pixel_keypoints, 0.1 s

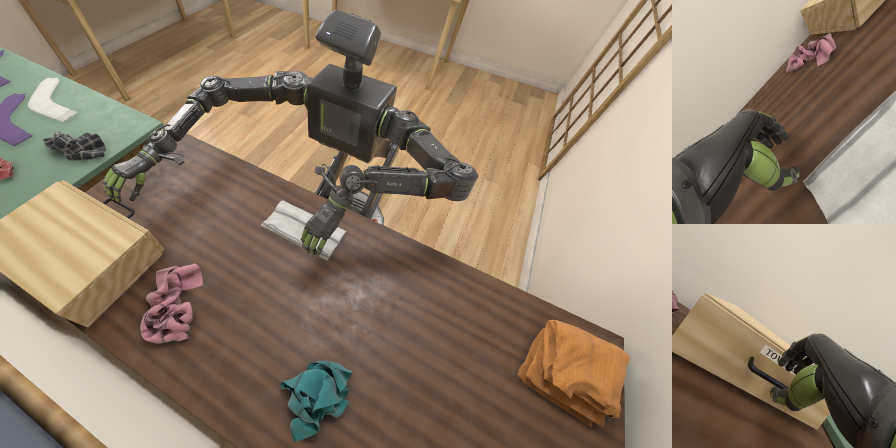R -686 -87 973, -37 90 23, -31 11 -94, 34, tips 14 23 125, 21 72 125, 4 72 126, -13 72 121, -28 74 109. L -60 48 897, -11 61 78, 68 -53 51, 46, tips 15 -16 124, 21 -77 125, 4 -77 125, -13 -77 121, -27 -80 109. Base. Camera 886, 5 -56 -83

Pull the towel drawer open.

R298410501299460505280462496t500500500i500500500m500500500r500500500l500500500 L482484500488512502470532497t500500500i500500500m500500500r500500500l500500499 B500500500
